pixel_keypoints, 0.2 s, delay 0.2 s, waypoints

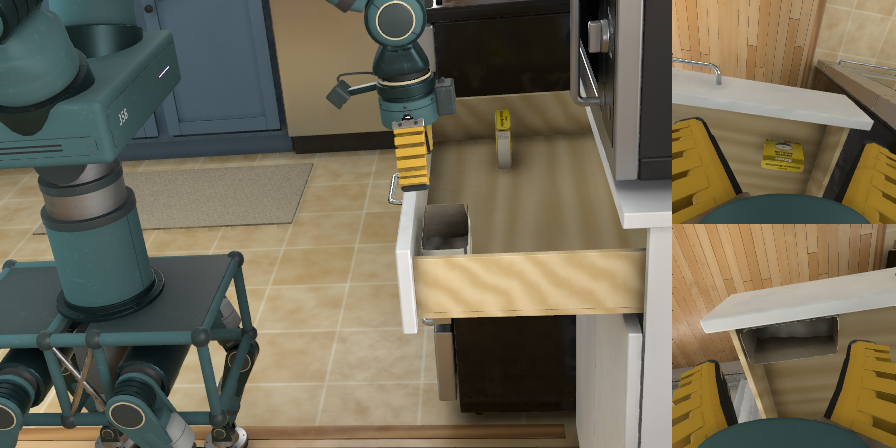R 101 -70 1151, 17 88 43, 13 -46 88, 79. L 102 -272 1468, 11 89 45, 13 -46 88, 87. Camera 631, -11 -89 -45

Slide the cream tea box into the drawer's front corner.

R520246496531412492539362499 L557136500566227501561259499
